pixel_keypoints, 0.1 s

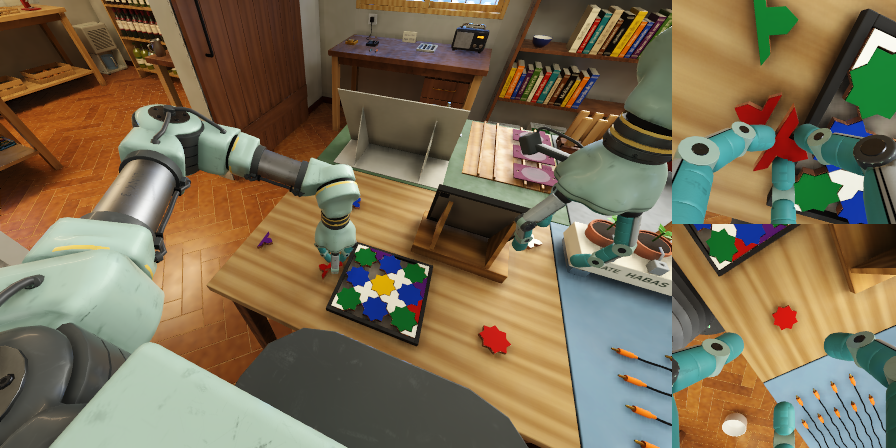R 311 22 383, 0 67 74, 99 -10 10, 67, tips 0 -42 147, 36 21 147, -36 21 147. L -1 93 661, 0 68 73, 87 -36 33, 17, tips 0 17 146, 14 -8 146, -14 -9 146. Base. Head 23 47. Camera 603, 0 -68 -74

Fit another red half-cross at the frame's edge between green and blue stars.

R773421500685526500736516499t500500500i500500500m500500500 L518503522519546518512553523t500492497i491505495m510506495 B500500500
